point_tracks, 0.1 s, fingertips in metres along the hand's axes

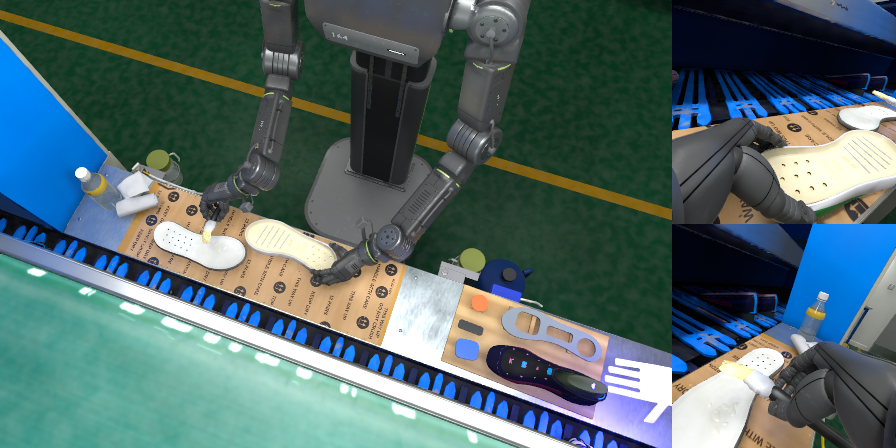R -307 -17 1276, -22 67 71, -96 -26 -5, 10, tips 12 28 105, 18 51 105, 4 50 105, -10 47 101, -23 47 92. L -33 90 1280, -64 -12 75, 51 -80 31, 70, tips 13 2 105, 18 -79 106, 3 -81 106, -10 -80 102, -24 -79 90. Base. Camera 1252, -2 -36 -93
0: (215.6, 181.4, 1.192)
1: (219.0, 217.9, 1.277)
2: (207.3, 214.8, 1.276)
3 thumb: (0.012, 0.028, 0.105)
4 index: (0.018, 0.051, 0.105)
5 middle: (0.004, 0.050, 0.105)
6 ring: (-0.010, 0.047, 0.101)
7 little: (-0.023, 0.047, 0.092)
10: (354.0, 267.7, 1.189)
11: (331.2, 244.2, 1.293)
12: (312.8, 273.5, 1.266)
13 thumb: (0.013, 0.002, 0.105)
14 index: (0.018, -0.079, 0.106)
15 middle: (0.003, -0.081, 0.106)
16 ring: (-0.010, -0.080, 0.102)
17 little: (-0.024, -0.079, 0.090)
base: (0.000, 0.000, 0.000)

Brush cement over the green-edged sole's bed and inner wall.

0: (214.2, 183.5, 1.222)
1: (214.6, 220.7, 1.301)
2: (207.8, 217.6, 1.303)
3 thumb: (0.009, 0.049, 0.097)
4 index: (0.017, 0.040, 0.101)
5 middle: (0.003, 0.047, 0.104)
6 ring: (-0.009, 0.041, 0.099)
10: (353.8, 267.9, 1.190)
11: (329.5, 246.5, 1.292)
12: (314.1, 271.1, 1.269)
13 thumb: (0.013, -0.015, 0.106)
14 index: (0.018, -0.069, 0.107)
15 middle: (0.003, -0.076, 0.106)
16 ring: (-0.010, -0.077, 0.102)
17 little: (-0.027, -0.078, 0.090)
